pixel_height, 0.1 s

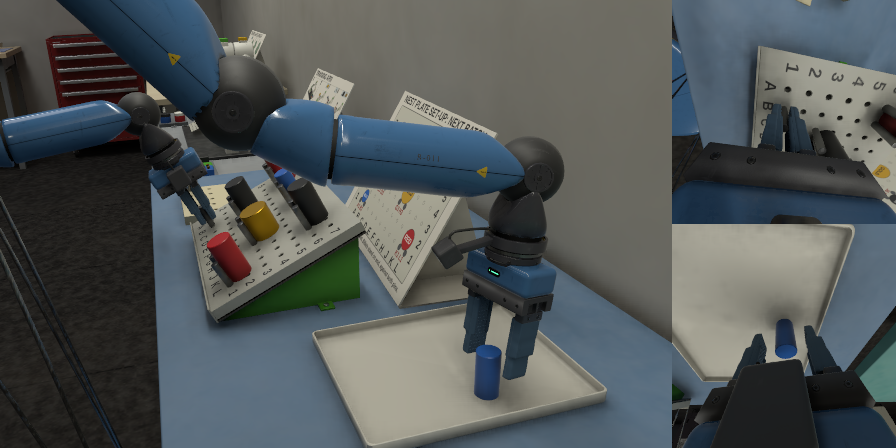R 173 418 641, -13 99 -8, 51 0 -86, 56. L -266 401 1126, 41 91 12, 87 -42 25, 11. Base. Camera 474, -1 36 93, 100 4 0

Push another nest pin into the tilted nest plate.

R493353056500500500500 L205215069500500500489 B500500500
